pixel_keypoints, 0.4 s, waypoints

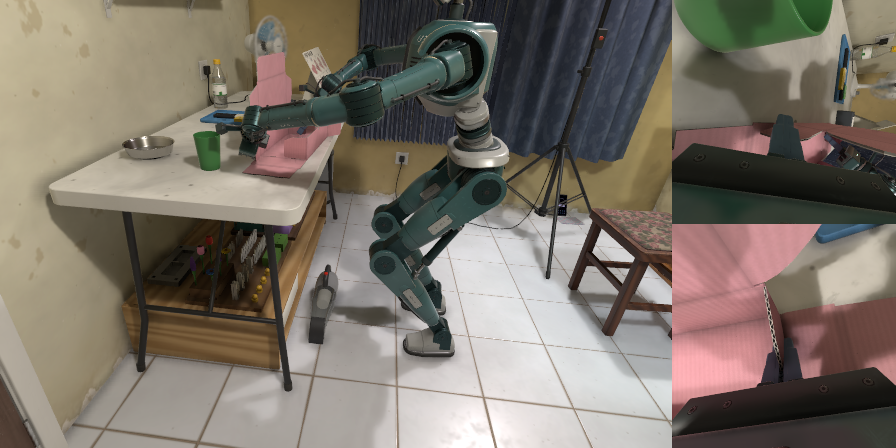R -134 -356 1511, -57 68 45, 15 -45 88, 2. L -261 -230 1198, -28 15 95, 22 -95 22, 0. Base. Camera 1153, 4 -88 -47

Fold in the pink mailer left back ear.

R480328506465367509465366502 L427365505424382505422391505 B500500500
